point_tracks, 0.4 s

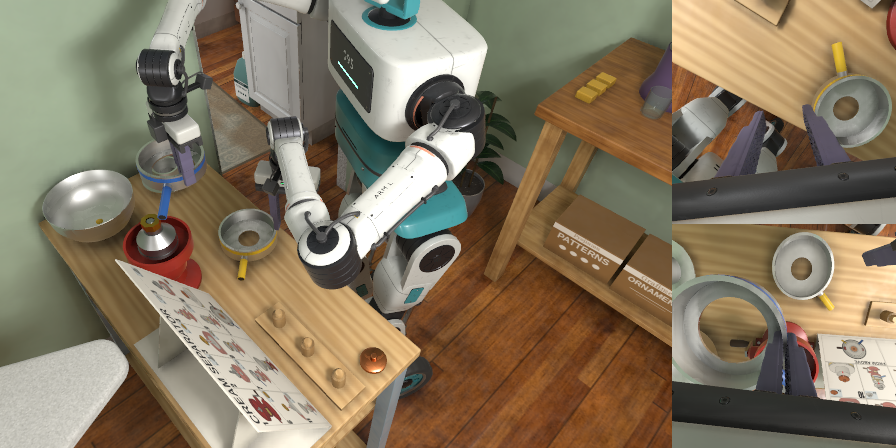R -314 -99 1075, -3 67 74, 64 58 -50, 4. L -104 2 1154, -3 67 74, -99 -13 8, 50. Base. Camera 1001, 3 -67 -74
0: (175.1, 130.9, 0.986)
1: (184.0, 173.2, 1.081)
2: (189.7, 179.4, 1.069)
10: (287.3, 185.6, 1.065)
11: (274.5, 221.8, 1.157)
12: (304.5, 225.8, 1.151)
base: (0.000, 0.000, 0.000)

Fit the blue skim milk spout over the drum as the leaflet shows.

0: (178.4, 135.3, 0.971)
1: (186.0, 179.7, 1.063)
2: (194.3, 182.3, 1.058)
10: (287.4, 185.6, 1.065)
11: (274.6, 221.7, 1.157)
12: (304.6, 225.8, 1.151)
